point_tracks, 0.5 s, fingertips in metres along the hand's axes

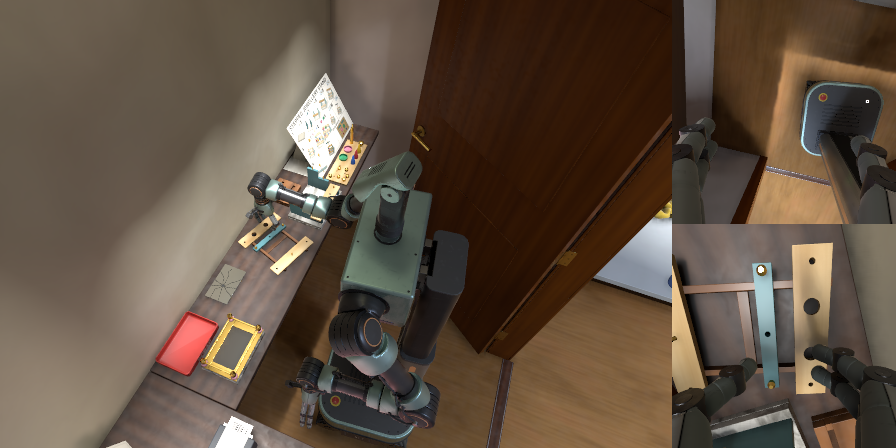R -277 -4 1762, -1 58 81, -75 -53 38, 53, tips 0 -35 145, 12 35 147, -12 34 146. L -79 584 1437, -3 65 76, 23 -73 64, 126, tips 0 75 145, 12 -74 147, -12 -74 147. Base. Camera 1513, 1 -59 -81
0: (262.7, 203.5, 1.664)
1: (272.8, 226.7, 1.748)
2: (260.3, 217.2, 1.775)
3 thumb: (0.000, -0.035, 0.145)
4 index: (0.012, 0.035, 0.147)
5 middle: (-0.012, 0.034, 0.146)
10: (310.5, 386.6, 1.346)
11: (316.7, 378.8, 1.484)
12: (304.8, 422.8, 1.390)
13 thumb: (0.000, 0.075, 0.145)
14 index: (0.012, -0.074, 0.147)
15 middle: (-0.012, -0.074, 0.147)
base: (0.000, 0.000, 0.000)

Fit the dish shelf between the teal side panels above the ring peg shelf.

0: (263.3, 203.1, 1.666)
1: (273.3, 226.4, 1.750)
2: (260.8, 216.8, 1.777)
4 index: (0.012, 0.034, 0.147)
5 middle: (-0.012, 0.035, 0.146)
10: (311.0, 385.7, 1.347)
11: (317.1, 378.1, 1.485)
12: (305.3, 421.9, 1.391)
base: (-0.001, -0.001, 0.001)
